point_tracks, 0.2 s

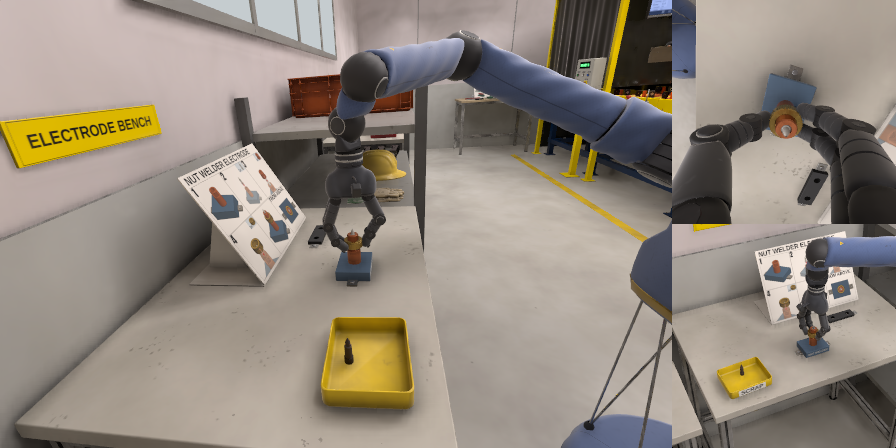R 43 37 801, 8 93 37, -100 10 -3, 30, tips 0 -27 176, 15 25 178, -15 27 178. Base. Camera 425, -8 -92 -38
0: (350.0, 189.7, 0.757)
1: (363.9, 237.9, 0.802)
2: (342.6, 240.0, 0.801)
3: (0.000, -0.027, 0.176)
4: (0.015, 0.025, 0.178)
5: (-0.015, 0.027, 0.178)
base: (0.000, 0.000, 0.000)

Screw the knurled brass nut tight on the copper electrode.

0: (349.7, 189.4, 0.757)
1: (360.2, 237.8, 0.803)
2: (345.3, 239.3, 0.801)
3: (0.000, -0.015, 0.172)
4: (0.015, 0.017, 0.176)
5: (-0.015, 0.017, 0.175)
